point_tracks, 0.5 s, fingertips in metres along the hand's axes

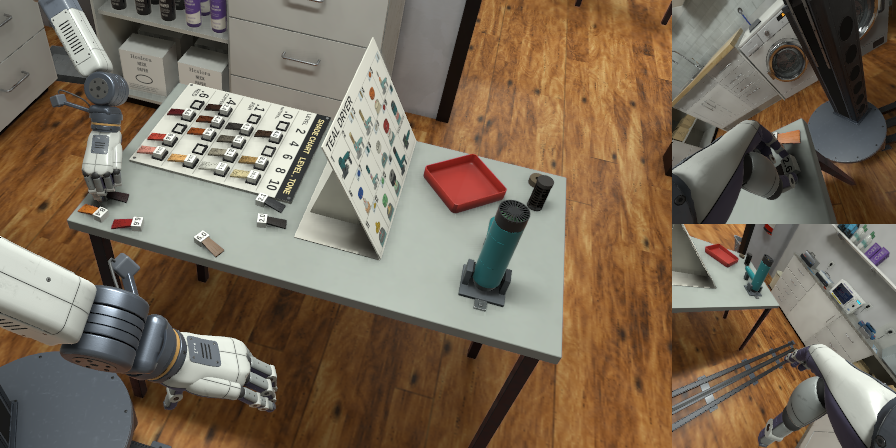R -149 213 803, -9 68 72, 96 -13 25, 96, tips 15 -12 123, 21 106 124, 4 106 125, -13 107 122, -28 104 102. L -515 -75 1396, -9 68 72, 3 -72 69, 12, tips 15 -28 125, 15 -67 126, 7 -44 74, -10 -40 66, -22 -39 60. Base. Camera 1827, 9 -69 -72
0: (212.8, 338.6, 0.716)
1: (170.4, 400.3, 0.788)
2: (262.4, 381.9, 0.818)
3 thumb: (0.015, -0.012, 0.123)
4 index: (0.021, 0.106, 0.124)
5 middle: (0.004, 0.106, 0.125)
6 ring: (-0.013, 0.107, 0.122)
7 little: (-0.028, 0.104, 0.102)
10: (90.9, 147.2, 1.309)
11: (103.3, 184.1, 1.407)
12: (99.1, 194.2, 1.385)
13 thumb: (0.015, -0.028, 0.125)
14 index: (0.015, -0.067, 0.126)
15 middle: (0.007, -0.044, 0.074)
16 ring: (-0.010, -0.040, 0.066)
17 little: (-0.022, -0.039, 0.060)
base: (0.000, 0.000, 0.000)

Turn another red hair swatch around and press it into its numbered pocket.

0: (213.1, 338.5, 0.717)
1: (170.8, 400.2, 0.789)
2: (262.7, 381.8, 0.818)
10: (90.1, 142.6, 1.301)
11: (101.7, 181.9, 1.395)
12: (99.2, 188.2, 1.381)
13 thumb: (0.016, -0.042, 0.121)
14 index: (0.017, -0.054, 0.122)
15 middle: (0.007, -0.044, 0.069)
16 ring: (-0.010, -0.040, 0.061)
17 little: (-0.020, -0.039, 0.055)
